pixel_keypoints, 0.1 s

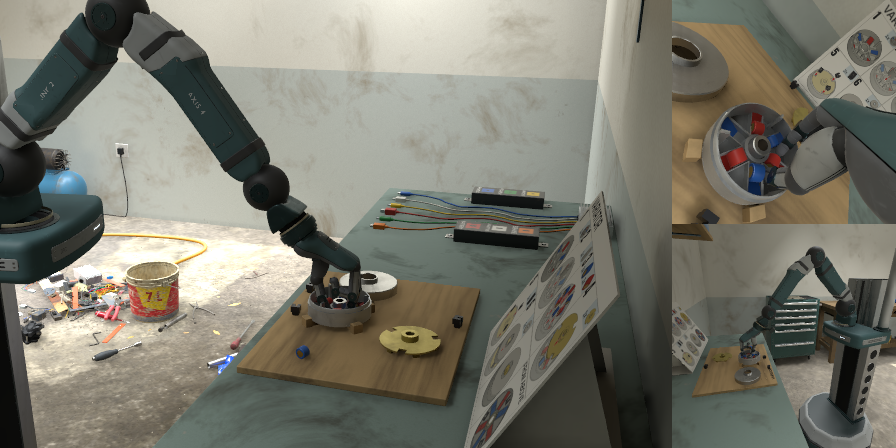R 2 141 1253, 0 96 26, 99 4 -16, 10, tips 15 29 125, 16 64 126, 7 44 70. Base. Camera 1382, 0 -95 -31

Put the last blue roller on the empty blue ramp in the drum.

R500514498491615498511617498t500499500i500500500m500500500 B500500500
